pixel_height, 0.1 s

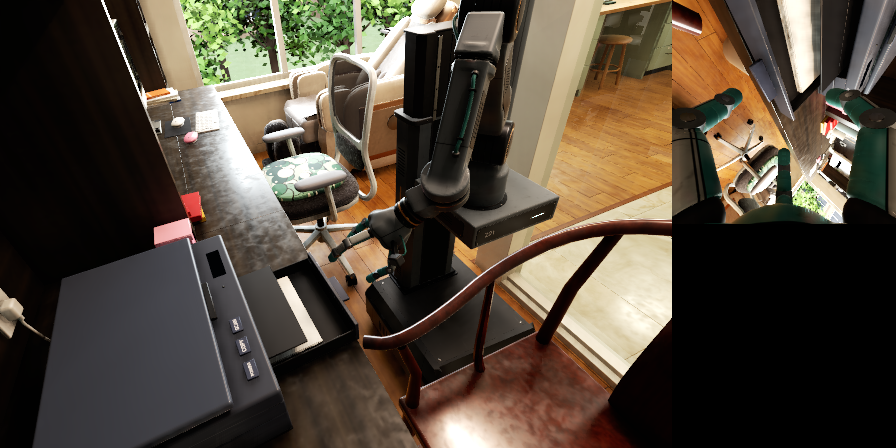R -7 541 595, -70 71 7, -61 -65 44, 103, tips 0 -60 147, 52 30 147, -52 30 147. Camera 664, -5 60 80, 100 8 0

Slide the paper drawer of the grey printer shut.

R343255091499498484501t500500500i500500500m500500500
